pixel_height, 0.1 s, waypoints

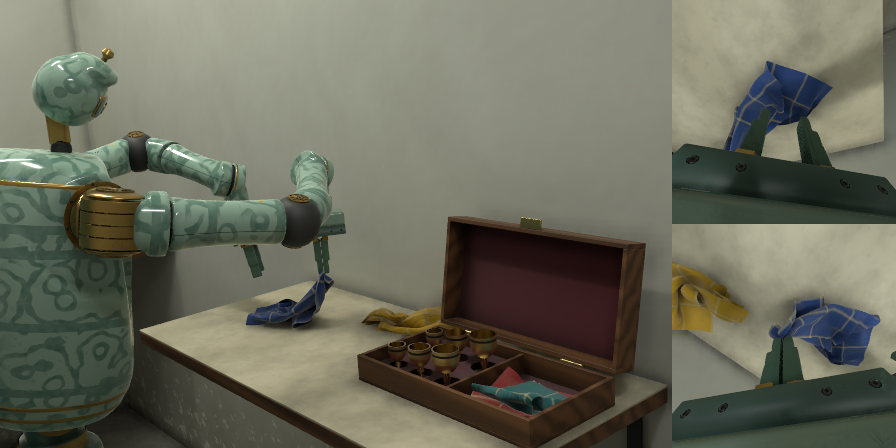R -65 461 1705, 3 100 1, -100 3 -7, 1. L -214 469 1769, 20 98 0, 2 0 100, 36. Base. Camera 586, -2 21 98, 100 8 0

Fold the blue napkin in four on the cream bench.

R316255152501508499499 L251262129500515493500 B500500500
